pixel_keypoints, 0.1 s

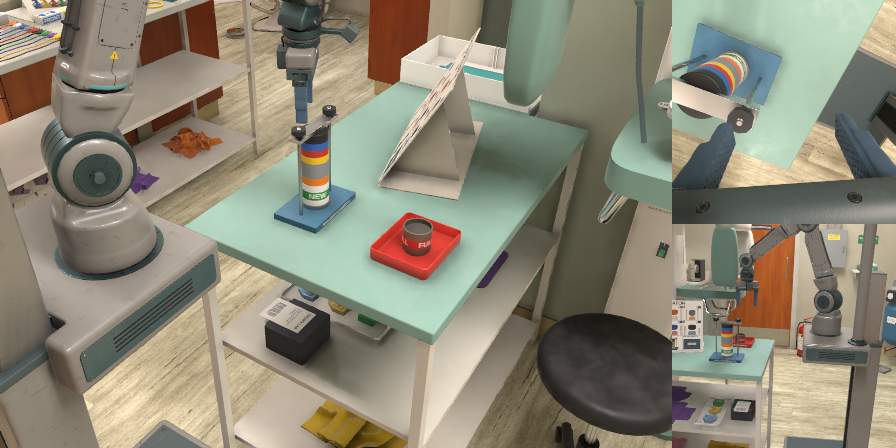R -59 -220 1236, 0 82 57, -7 57 -82, 80. Base. Camera 820, 0 -82 -57

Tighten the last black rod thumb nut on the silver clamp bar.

R469225478463305478478338479 B500500500
